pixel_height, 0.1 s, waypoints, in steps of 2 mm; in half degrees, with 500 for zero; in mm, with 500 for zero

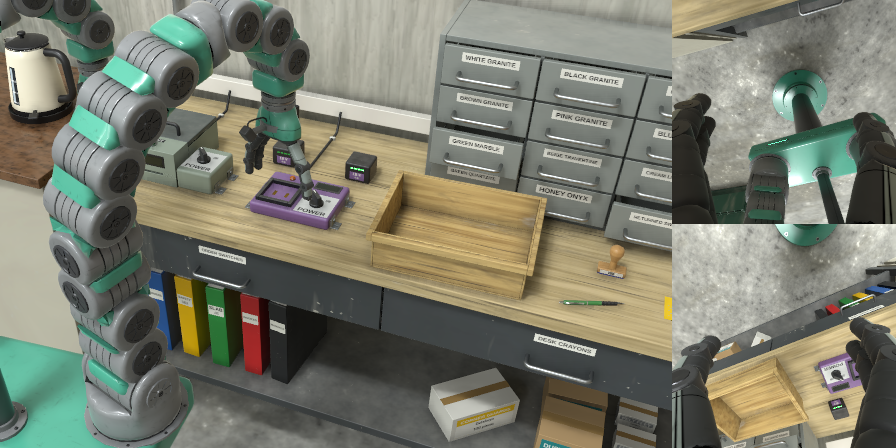R -87 739 1173, -1 100 -1, -75 0 66, 120, tips 0 -69 146, 12 68 147, -12 68 147. L -456 768 1362, 0 100 0, 80 0 -60, 126, tips 0 75 145, 12 -74 147, -12 -74 147. Camera 1648, 1 58 81, 100 -2 0

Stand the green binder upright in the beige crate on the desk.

R257207405494536504467t500514500i500478499m500478499 L077123440500476500500
